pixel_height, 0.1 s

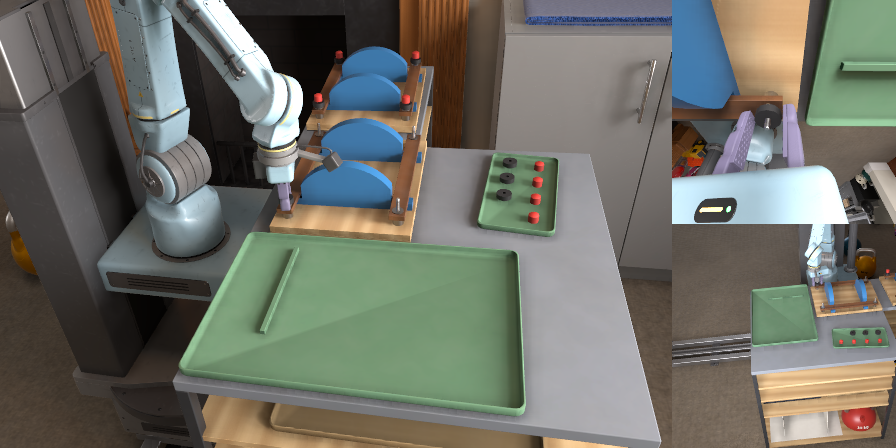R -128 595 913, 0 100 0, 2 0 -100, 34. Base. Camera 654, -4 58 82, 100 6 0

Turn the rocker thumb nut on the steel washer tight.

R288200059500450500500 B500500500
